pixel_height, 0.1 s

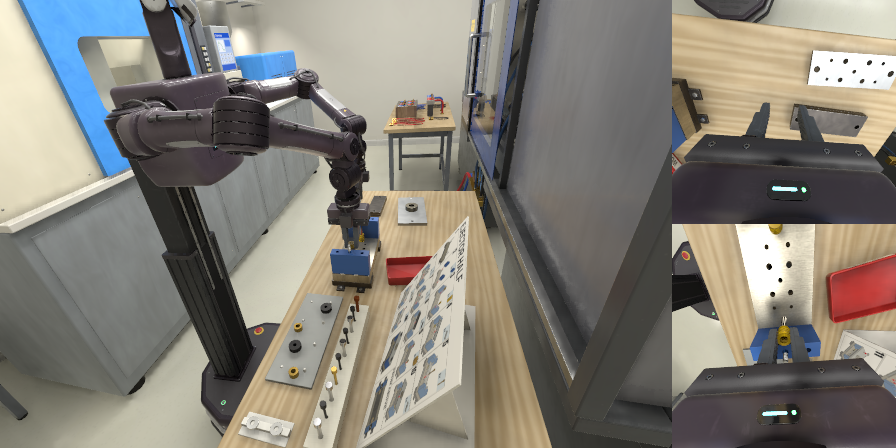R -7 498 770, 0 100 0, 97 0 -24, 17. L 36 534 1145, 0 100 0, 24 0 97, 40. Base. Camera 624, -5 49 87, 99 10 0

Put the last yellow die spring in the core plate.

R352249102500500500483 L358198089 B500500500
